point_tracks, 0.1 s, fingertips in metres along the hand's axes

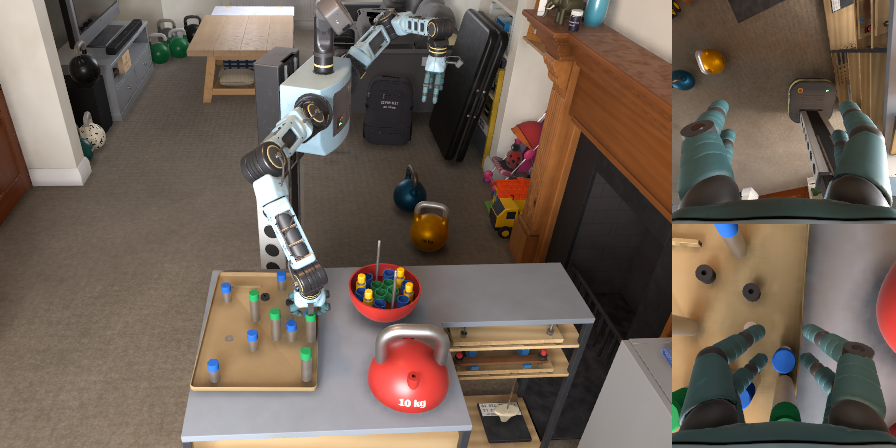R -75 230 1601, -6 45 89, 100 -5 9, 38, tips 19 -27 131, 19 27 131, -19 27 131, -19 -27 131. L 340 -463 2011, -2 83 56, -30 53 -80, 112, tips 19 66 131, 19 -66 131, -19 -66 131, -19 66 131. Base. Camera 1158, 2 -83 -56
0: (308.9, 290.3, 1.494)
1: (297.8, 305.8, 1.598)
2: (318.5, 304.6, 1.604)
3 thumb: (0.019, -0.027, 0.131)
4 index: (0.019, 0.027, 0.131)
5 middle: (-0.019, 0.027, 0.131)
6 ring: (-0.019, -0.027, 0.131)
10: (435.7, 57.6, 1.944)
11: (428.6, 98.0, 1.958)
12: (434.6, 85.1, 2.063)
13 thumb: (0.019, 0.066, 0.131)
14 index: (0.019, -0.066, 0.131)
15 middle: (-0.019, -0.066, 0.131)
16 ring: (-0.019, 0.066, 0.131)
base: (0.000, 0.000, 0.000)

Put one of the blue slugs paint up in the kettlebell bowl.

0: (309.0, 291.6, 1.496)
1: (297.9, 307.1, 1.601)
2: (318.5, 305.9, 1.606)
3 thumb: (0.019, -0.028, 0.131)
4 index: (0.019, 0.028, 0.131)
5 middle: (-0.019, 0.027, 0.132)
10: (435.6, 57.6, 1.944)
11: (428.5, 98.0, 1.958)
12: (434.6, 85.1, 2.063)
base: (0.000, 0.000, 0.001)
